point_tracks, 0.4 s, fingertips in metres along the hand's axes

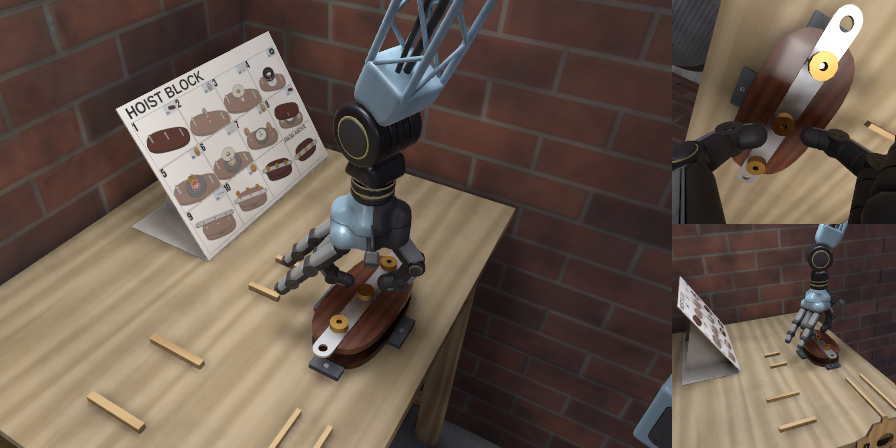R 46 94 862, -2 77 63, -100 -7 6, 34, tips 0 -30 158, 30 125 157, 0 28 160, -30 124 157. Camera 688, 2 -78 -63
0: (369.0, 224.2, 0.786)
1: (382.1, 285.3, 0.861)
2: (347.2, 282.5, 0.864)
3 thumb: (0.000, -0.030, 0.158)
4 index: (0.030, 0.125, 0.157)
5 middle: (0.000, 0.028, 0.160)
6 ring: (-0.030, 0.124, 0.157)

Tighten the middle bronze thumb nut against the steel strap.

0: (369.0, 233.7, 0.800)
1: (381.4, 293.0, 0.875)
2: (346.9, 291.3, 0.876)
